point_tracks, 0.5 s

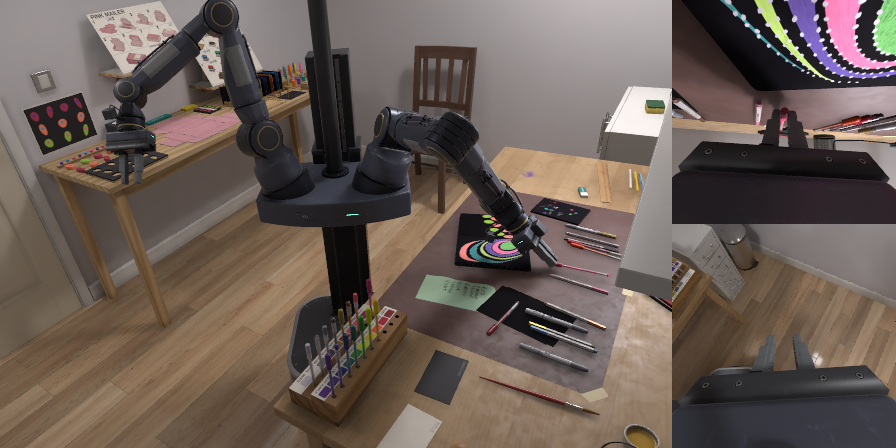R -519 -114 1209, 6 99 -11, -99 7 8, 24. L 577 97 1275, 69 73 4, 49 -50 72, 10. Base. Camera 820, -10 -85 -51
0: (130.1, 132.2, 1.222)
1: (138.9, 177.5, 1.207)
2: (122.3, 178.8, 1.211)
10: (520.6, 226.5, 1.270)
11: (551.5, 256.1, 1.285)
12: (549.7, 262.2, 1.264)
base: (0.000, 0.000, 0.000)

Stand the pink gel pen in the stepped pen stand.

10: (521.2, 219.3, 1.258)
11: (552.1, 250.2, 1.270)
12: (550.9, 254.2, 1.256)
